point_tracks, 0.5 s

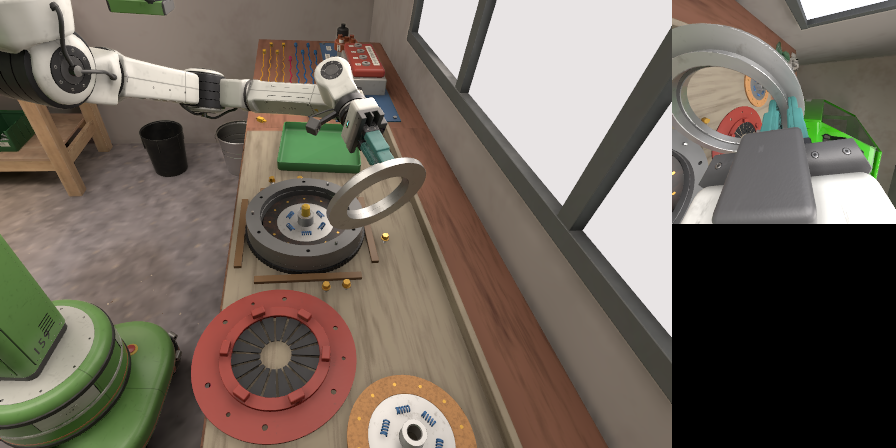R 88 -110 694, 40 82 -40, 20 -50 -84, 13. Base. Camera 696, 6 -73 -68
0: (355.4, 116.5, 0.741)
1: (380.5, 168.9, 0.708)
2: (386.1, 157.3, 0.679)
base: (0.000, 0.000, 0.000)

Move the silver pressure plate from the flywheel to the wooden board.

0: (374.7, 143.9, 0.709)
1: (411.2, 195.0, 0.677)
2: (415.9, 188.3, 0.660)
